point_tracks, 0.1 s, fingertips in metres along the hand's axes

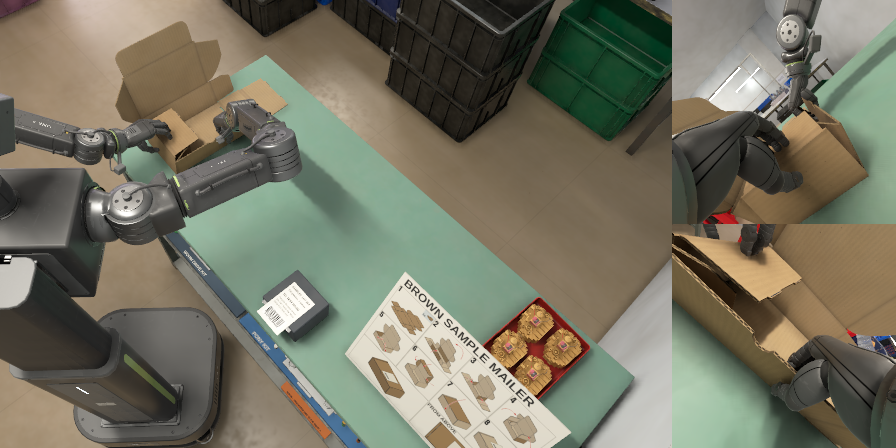R -314 -245 1556, 0 51 86, -69 -62 36, 0, tips 13 32 103, 17 41 102, 6 43 104, -10 41 100, -23 43 92. L -476 -220 1472, 30 17 94, -69 72 9, 38, tips 13 -17 105, 17 -66 106, 3 -68 105, -11 -66 102, -23 -68 92. Base. Camera 2084, 4 -48 -88
0: (218.5, 109.3, 1.452)
1: (228.2, 140.0, 1.552)
2: (223.9, 136.0, 1.559)
3 thumb: (0.013, 0.032, 0.103)
4 index: (0.017, 0.041, 0.102)
5 middle: (0.006, 0.043, 0.104)
6 ring: (-0.010, 0.041, 0.100)
7 little: (-0.023, 0.043, 0.092)
10: (131.6, 127.4, 1.360)
11: (153.5, 149.9, 1.475)
12: (167.5, 134.5, 1.470)
13 thumb: (0.013, -0.017, 0.105)
14 index: (0.017, -0.066, 0.106)
15 middle: (0.003, -0.068, 0.105)
16 ring: (-0.011, -0.066, 0.102)
17 little: (-0.023, -0.068, 0.092)
base: (0.000, 0.000, 0.000)

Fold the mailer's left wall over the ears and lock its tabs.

0: (218.8, 110.1, 1.457)
1: (228.7, 140.9, 1.556)
2: (224.4, 137.0, 1.564)
3 thumb: (0.019, 0.069, 0.077)
4 index: (0.017, 0.025, 0.094)
5 middle: (0.004, 0.034, 0.099)
6 ring: (-0.010, 0.039, 0.099)
10: (133.8, 127.3, 1.366)
11: (154.3, 150.6, 1.480)
12: (168.5, 135.7, 1.477)
13 thumb: (0.013, -0.013, 0.105)
14 index: (0.018, -0.063, 0.106)
15 middle: (0.004, -0.062, 0.106)
